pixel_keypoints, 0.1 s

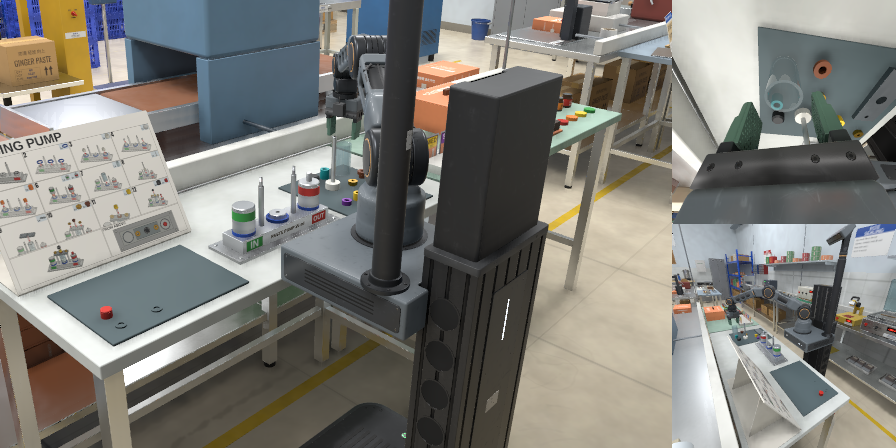R 21 -261 1979, -4 90 43, 91 21 -35, 63. Base. Camera 730, 4 -90 -43

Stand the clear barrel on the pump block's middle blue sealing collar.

R507311505493368505519376505 B500500500
